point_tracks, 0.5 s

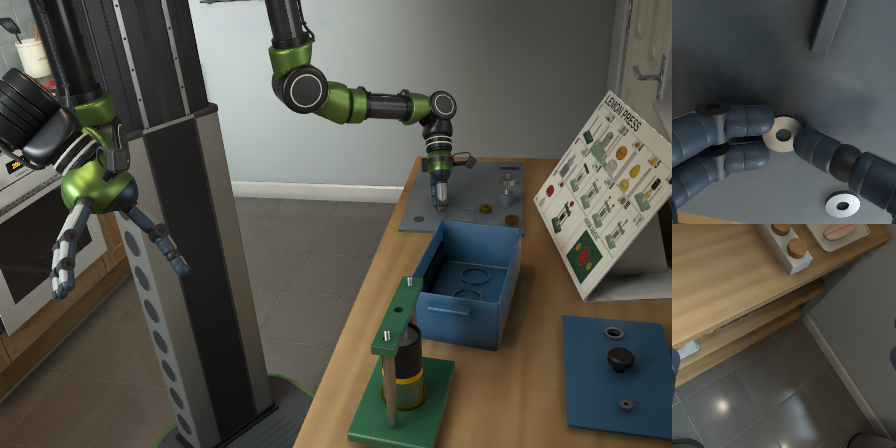R -250 58 736, 36 90 -25, -71 9 -70, 126, tips 0 -75 146, 12 74 147, -12 74 147. L 254 -37 1496, 10 88 46, -6 47 -88, 11, tips 0 14 129, 12 -14 131, -12 -15 131. Base. Camera 707, -9 -88 -47
0: (97.9, 182.8, 0.766)
1: (178.6, 264.0, 0.787)
2: (61.8, 281.4, 0.685)
3: (0.000, -0.075, 0.146)
4: (0.012, 0.074, 0.147)
5: (-0.012, 0.074, 0.147)
10: (438.8, 161.9, 1.441)
11: (440.5, 210.8, 1.482)
12: (439.4, 205.0, 1.510)
13: (0.000, 0.014, 0.129)
14: (0.012, -0.014, 0.131)
15: (-0.012, -0.015, 0.131)
base: (0.000, 0.000, 0.000)

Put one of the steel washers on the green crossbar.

0: (98.4, 182.3, 0.766)
1: (179.1, 263.5, 0.788)
2: (62.5, 280.9, 0.685)
10: (438.6, 157.5, 1.436)
11: (440.1, 205.7, 1.483)
12: (439.4, 202.0, 1.501)
13: (0.000, 0.012, 0.128)
14: (0.012, -0.009, 0.129)
15: (-0.012, -0.010, 0.129)
